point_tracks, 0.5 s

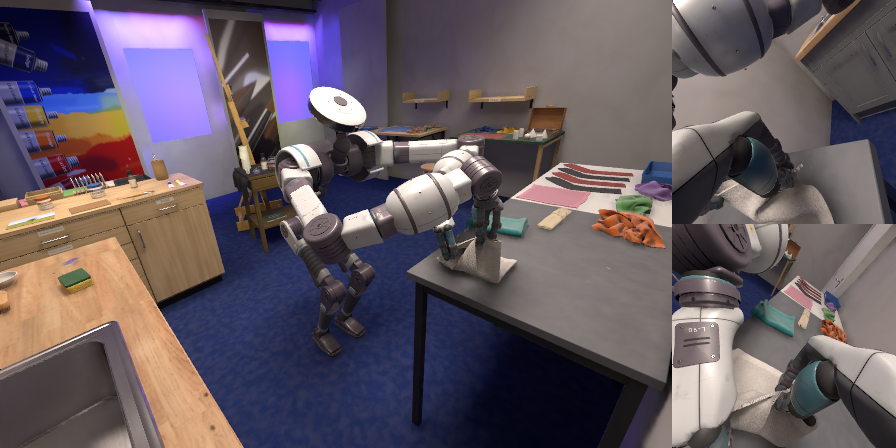R 466 41 973, 6 92 38, 76 -29 58, 0, tips 21 47 154, 30 66 155, 4 63 155. L 372 99 1017, 28 95 11, 24 -18 95, 0, tips 22 -44 154, 30 -63 155, 6 -64 155. Base. Camera 1407, -8 -91 -41
0: (486.9, 199.8, 0.927)
1: (480.6, 236.9, 0.967)
2: (483.6, 235.0, 0.978)
3: (0.021, 0.047, 0.154)
4: (0.030, 0.066, 0.155)
5: (0.004, 0.063, 0.155)
10: (438.7, 218.3, 1.004)
11: (447.2, 252.1, 1.026)
12: (447.8, 253.8, 1.007)
13: (0.022, -0.044, 0.154)
14: (0.030, -0.063, 0.155)
15: (0.006, -0.064, 0.155)
base: (0.000, 0.000, 0.000)

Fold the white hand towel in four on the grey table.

0: (487.0, 199.7, 0.928)
1: (480.6, 236.8, 0.967)
2: (483.7, 234.9, 0.979)
3: (0.025, 0.082, 0.140)
4: (0.029, 0.045, 0.146)
5: (0.007, 0.051, 0.149)
10: (439.8, 215.2, 1.011)
11: (447.6, 249.4, 1.031)
12: (447.8, 250.9, 1.012)
13: (0.024, -0.066, 0.147)
14: (0.029, -0.049, 0.150)
15: (0.006, -0.059, 0.153)
